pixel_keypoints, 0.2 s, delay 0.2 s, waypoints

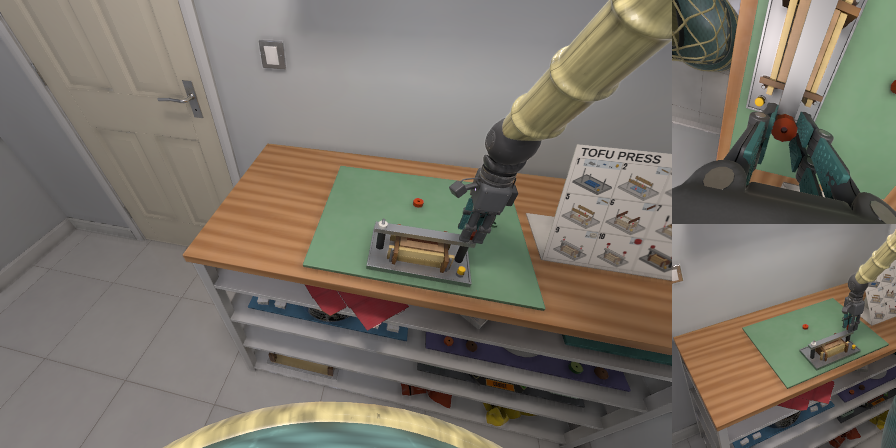R 319 14 710, 0 71 70, 21 -69 70, 27. Base. Camera 640, 0 -72 -70

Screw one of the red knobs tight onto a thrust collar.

R651448502635524491632493512 B500500500
